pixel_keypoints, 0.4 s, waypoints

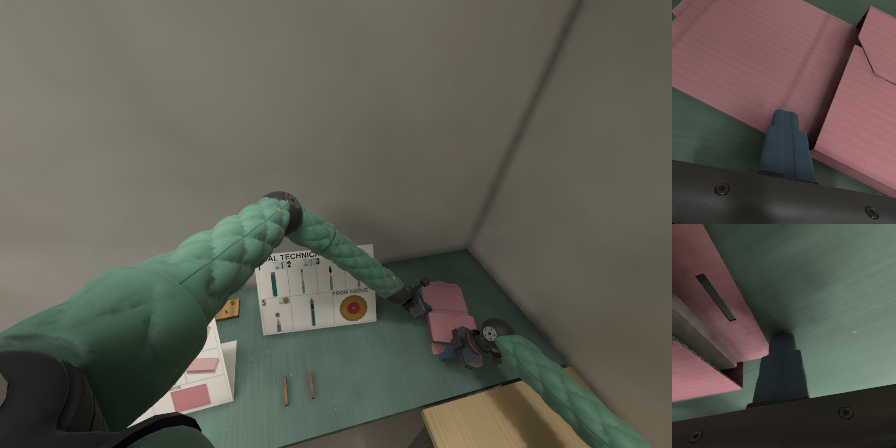R 360 446 863, -50 63 59, -11 63 -77, 0. L 359 329 1004, 71 45 53, 16 63 -76, 0. Base. Camera 910, 0 -77 -64

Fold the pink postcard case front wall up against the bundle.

R632676516604690516605699516 L573613506592634501588623510 B500500500
